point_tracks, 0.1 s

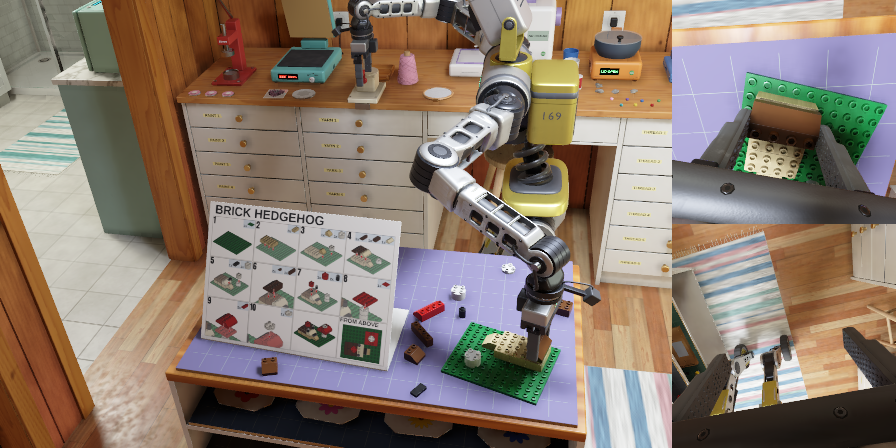R 88 -464 2146, 8 83 54, 25 -55 80, 110. L 396 232 1346, 8 83 55, -52 50 -69, 63. Base. Camera 1019, -8 -83 -55
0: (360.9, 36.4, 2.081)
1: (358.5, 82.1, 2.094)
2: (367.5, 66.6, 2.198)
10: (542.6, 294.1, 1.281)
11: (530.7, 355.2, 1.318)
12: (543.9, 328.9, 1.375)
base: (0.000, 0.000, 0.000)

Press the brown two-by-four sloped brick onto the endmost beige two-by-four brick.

0: (360.8, 36.5, 2.081)
1: (358.4, 82.2, 2.094)
2: (367.4, 66.7, 2.198)
10: (542.4, 294.2, 1.282)
11: (531.3, 353.7, 1.322)
12: (542.9, 330.6, 1.372)
